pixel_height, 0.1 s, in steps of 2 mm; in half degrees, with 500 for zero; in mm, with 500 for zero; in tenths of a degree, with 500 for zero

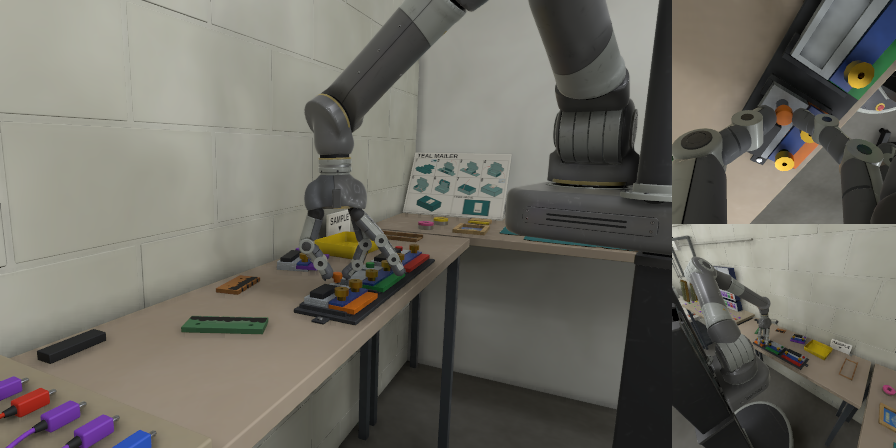R 5 222 818, 3 100 0, 100 -4 4, 14, tips 0 -20 176, 30 111 168, 0 18 178, -30 111 167. Base. Camera 1085, 0 17 99, 100 -1 0

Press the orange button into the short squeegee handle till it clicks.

R336269430499500501486t500503499i500500500m500496499r500500500 B500500500
